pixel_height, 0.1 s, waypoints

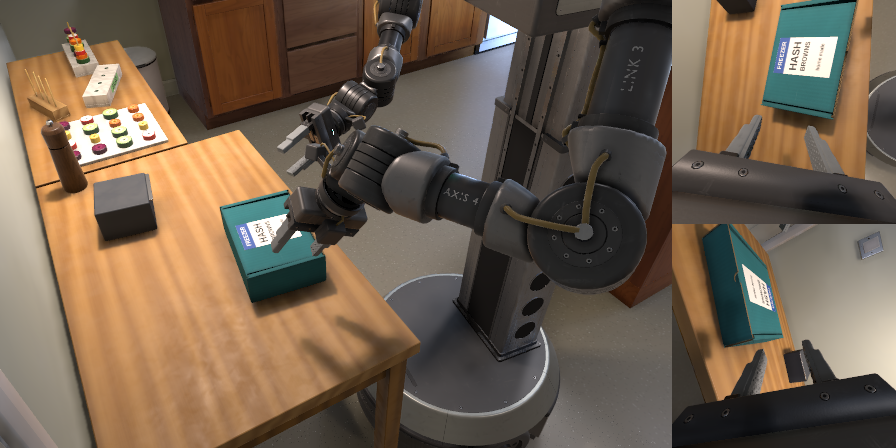R -106 595 899, -67 21 -72, -23 -97 -7, 50. L -73 576 623, -50 85 17, 84 43 32, 60. Base. Camera 707, -1 65 76, 100 2 0

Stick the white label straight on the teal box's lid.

R288158112501499499500 L296246130 B500500500
